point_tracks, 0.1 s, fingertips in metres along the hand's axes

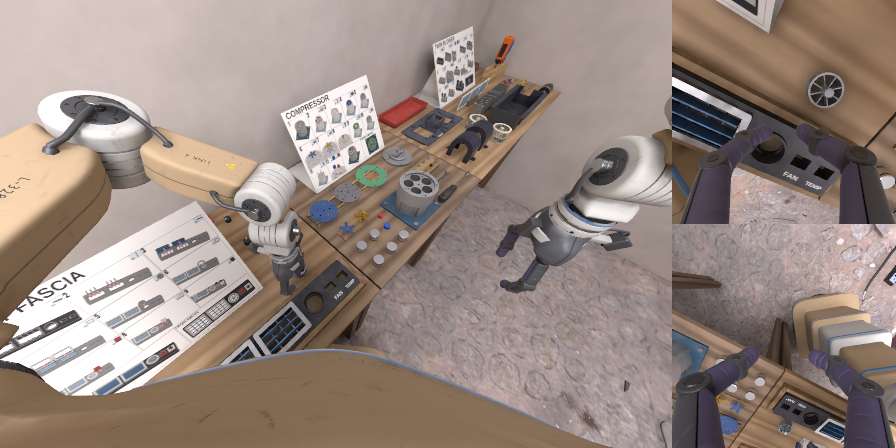R 323 82 428, 0 58 81, -28 78 -56, 50, tips 0 -34 146, 0 33 146. L -106 142 576, 0 58 81, 25 -79 56, 24, tips 0 21 146, 0 -20 147. Base. Camera 646, 0 -58 -81
0: (554.3, 231.0, 0.330)
1: (501.6, 250.2, 0.447)
2: (506.7, 282.8, 0.408)
3 thumb: (0.000, -0.034, 0.146)
4 index: (0.000, 0.033, 0.146)
10: (285.7, 256.9, 0.478)
11: (296.8, 270.6, 0.588)
12: (290.8, 286.3, 0.564)
13 thumb: (0.000, 0.021, 0.146)
14 index: (0.000, -0.020, 0.147)
base: (0.000, 0.000, 0.000)

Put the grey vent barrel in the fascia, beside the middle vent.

0: (553.6, 230.8, 0.330)
1: (501.3, 250.0, 0.447)
2: (506.4, 282.8, 0.408)
10: (285.3, 256.9, 0.478)
11: (296.6, 270.5, 0.588)
12: (290.6, 286.4, 0.564)
13 thumb: (0.000, 0.020, 0.146)
base: (0.007, -0.008, -0.074)
